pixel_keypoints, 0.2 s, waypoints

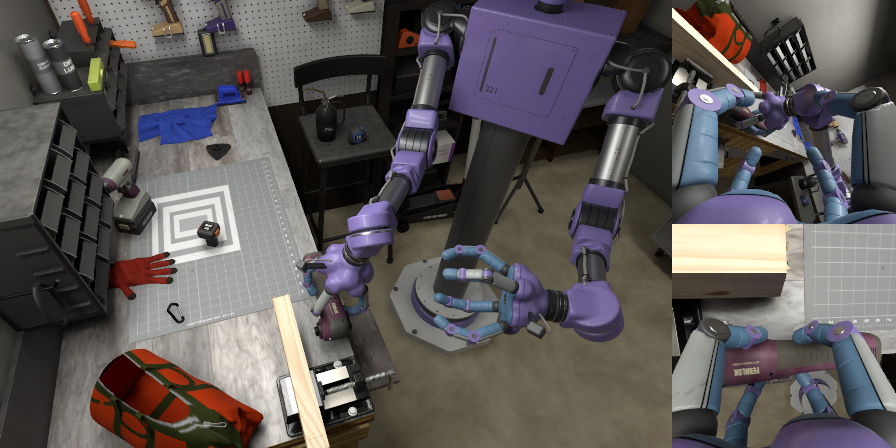R -24 182 1038, -35 63 69, 46 -53 71, 68, tips 0 -44 177, 35 -5 175, -8 44 176, -53 6 177. L 219 125 834, -97 -15 18, -9 -47 -88, 115, tips 0 67 179, 67 0 179, 0 -67 179, -67 0 179. Camera 948, 1 -68 -74

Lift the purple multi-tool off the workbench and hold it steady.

R509554462483612468498584460t500524489i469525482m522465482r530472486 L661607503602571503594604498t500500500i500500499m500500499r500500499
